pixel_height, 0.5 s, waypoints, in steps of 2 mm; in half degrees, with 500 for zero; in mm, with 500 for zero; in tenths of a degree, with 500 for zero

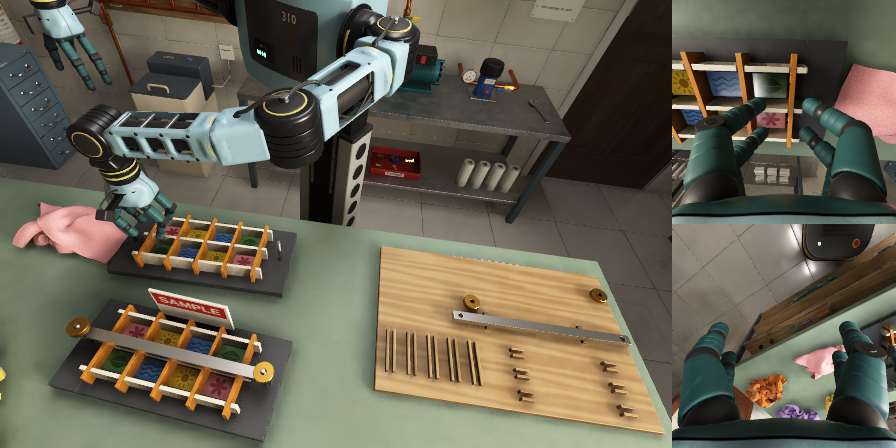R -542 404 774, 0 100 0, 80 0 -60, 112, tips 19 -66 131, 19 66 131, -19 66 131, -19 -66 131. L -339 565 468, 3 100 -1, -100 3 9, 37, tips 19 27 131, 19 -26 131, -19 -26 131, -19 26 131. Base. Camera 1500, 6 75 66, 100 -7 0

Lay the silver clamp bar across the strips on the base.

R081071548500500500500t500500500i500500500m500500500r500500500 L245235485500459501501t500500500i500499500m500498500r500501500 B500500500
